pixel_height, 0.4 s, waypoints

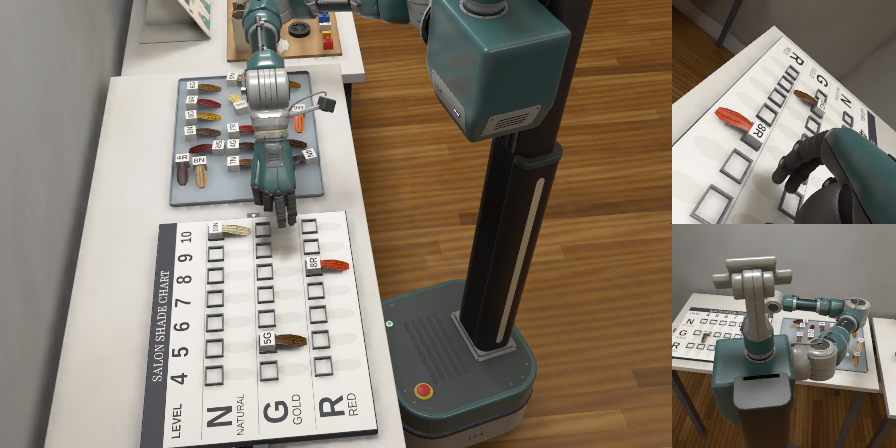R -96 989 968, 0 100 0, 10 0 -100, 34, tips 15 22 124, 24 72 125, 6 71 125, -10 39 65, -22 39 59. Base. Camera 1070, 0 73 69, 100 0 0

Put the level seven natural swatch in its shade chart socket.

R244158081500500500501t500500500i500499500m500499500r500501501l501500501 B500500500
